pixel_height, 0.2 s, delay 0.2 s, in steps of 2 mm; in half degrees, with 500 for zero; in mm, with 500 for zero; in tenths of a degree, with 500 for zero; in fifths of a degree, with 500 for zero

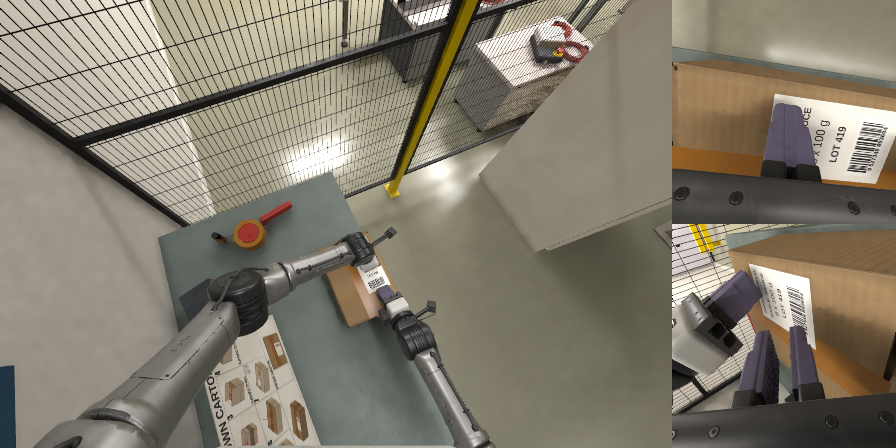R 144 851 110, -32 57 76, 22 82 -53, 13. L 110 879 228, 31 94 13, 39 0 -92, 0. Base. Head 0 69. Camera 1862, 0 93 36, 100 0 0

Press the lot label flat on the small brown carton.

R384291510 L369256490500500500501 B500500500
